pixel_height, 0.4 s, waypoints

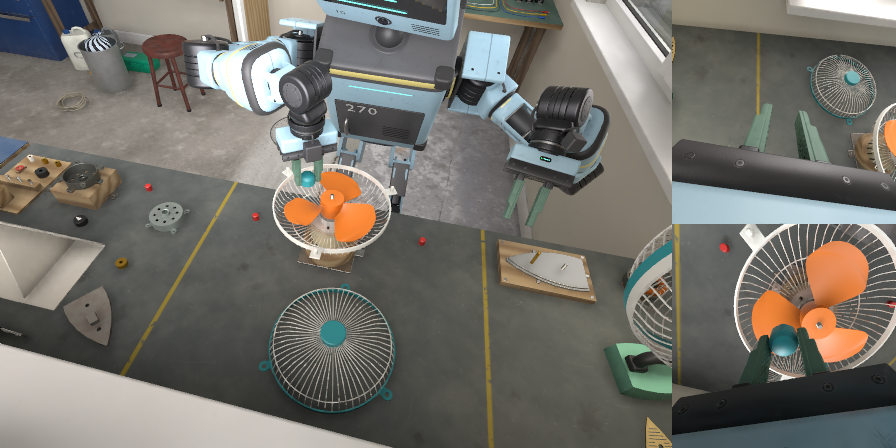R -38 545 596, 0 100 0, 94 0 35, 33. L 361 501 459, -30 71 -64, -91 0 42, 30. Base. Camera 797, 3 76 65, 100 -4 0

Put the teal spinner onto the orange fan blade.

R332178247500464499467 L519215296
